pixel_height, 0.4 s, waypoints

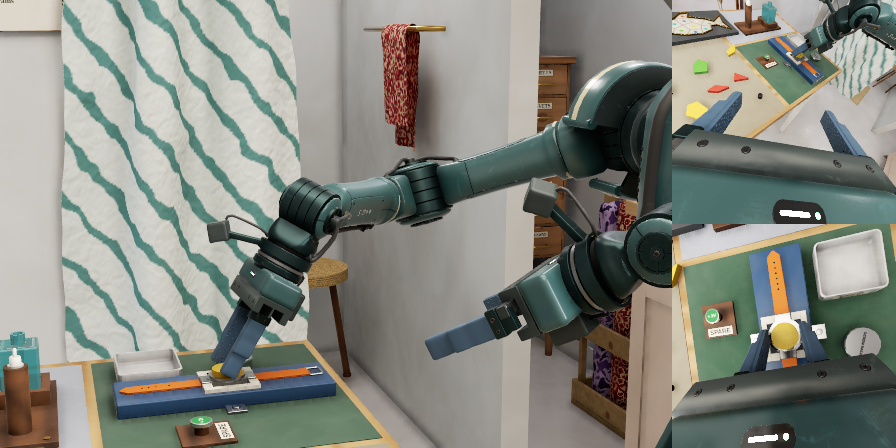R -134 388 1156, -49 85 -18, -33 1 94, 41. L 125 272 912, -71 48 52, 56 -8 83, 110. Base. Camera 433, 0 19 98, 100 1 0

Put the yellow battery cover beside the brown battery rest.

R226356049501500498489 B500500500
